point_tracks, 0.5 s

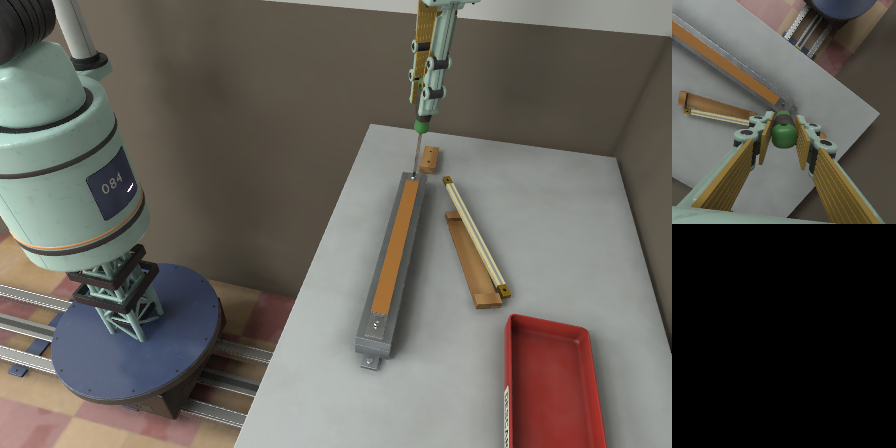R 153 -220 793, 0 74 68, -21 -66 72, 32. Camera 600, -1 -73 -68
0: (434.0, 21.8, 0.712)
1: (429.7, 101.3, 0.774)
2: (419.0, 87.3, 0.811)

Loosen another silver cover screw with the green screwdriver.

0: (431.6, 22.8, 0.711)
1: (427.7, 96.1, 0.790)
2: (416.9, 93.1, 0.798)
